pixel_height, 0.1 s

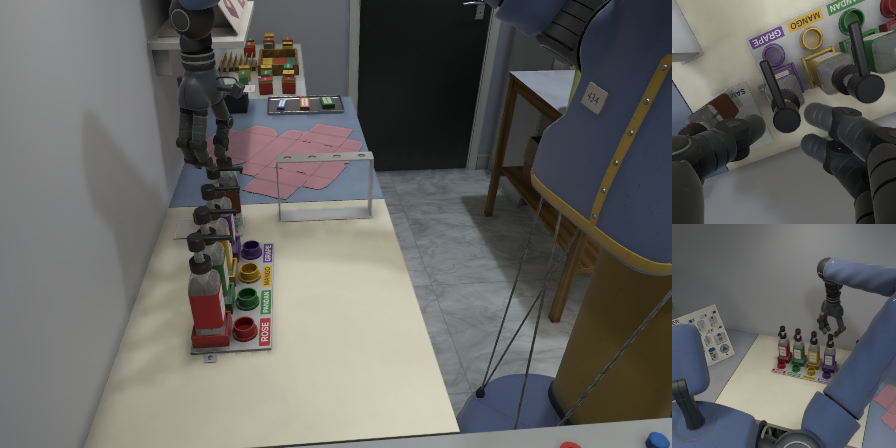R -249 451 933, 0 100 -1, -35 -1 -94, 32, tips 0 -28 177, 15 27 178, -15 27 178. Base. Camera 710, 0 55 83, 100 0 0

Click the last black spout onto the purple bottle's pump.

R212159247499500501501t500501500i500500500m500500500 B500500500
